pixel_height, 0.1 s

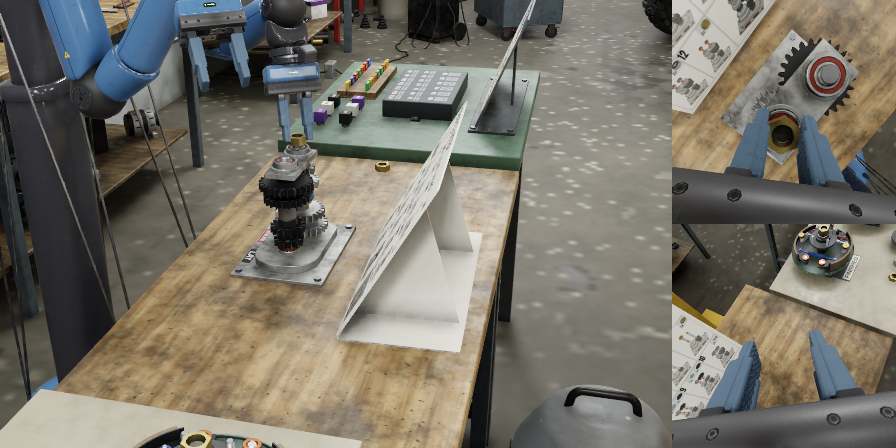R -166 332 1204, 25 68 -69, -94 0 -33, 48. L -79 511 1466, 8 94 -33, -97 0 -24, 29. Base. Camera 734, -1 43 91, 100 2 0

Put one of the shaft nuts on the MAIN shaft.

R223077401 L296135220500515500471 B500500500
